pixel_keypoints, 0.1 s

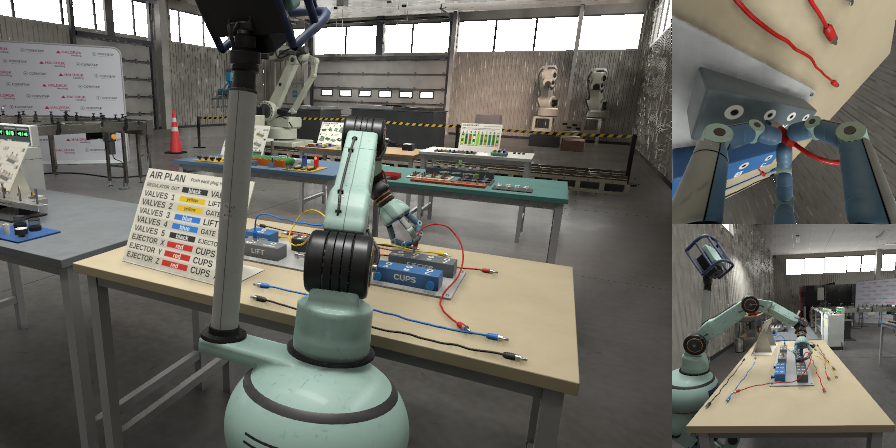R 243 58 1463, 57 82 -7, 72 -54 -44, 10, tips 0 -12 131, 14 5 133, -11 7 132. Base. Camera 510, 3 -97 -25

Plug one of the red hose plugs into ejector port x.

R555480496576530498581524501t500500500i489499494m509498494 B500500500
